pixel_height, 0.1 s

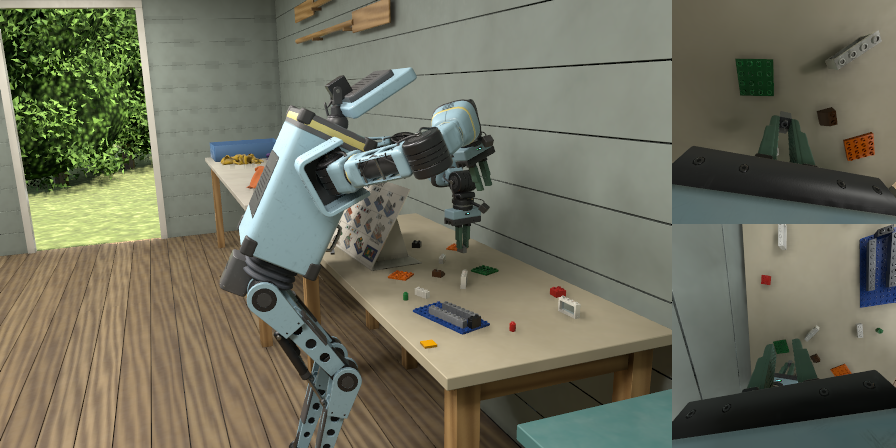R 407 292 1644, 31 95 6, -79 29 -54, 24. L 390 523 1841, 0 100 -1, -90 0 -43, 14. Base. Camera 615, -1 23 97, 100 4 0

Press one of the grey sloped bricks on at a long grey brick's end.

R483183323500500500500 L462244092500500500486 B486476505
